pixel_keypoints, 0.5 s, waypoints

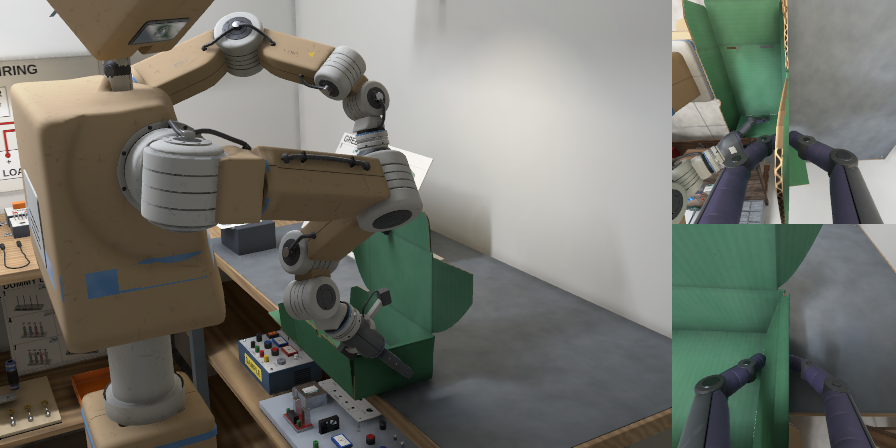R 115 248 1269, 65 56 52, 46 26 -85, 20, tips 0 -29 147, 0 8 146. L 93 8 1364, 17 99 4, 89 -17 43, 0, tips 0 11 144, 0 -2 144. Base. Camera 659, -2 -95 -30

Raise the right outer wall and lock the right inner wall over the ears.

R522663499563710493569718506t500531487i500462473 L539412500554507500545509500t500477487i500533474
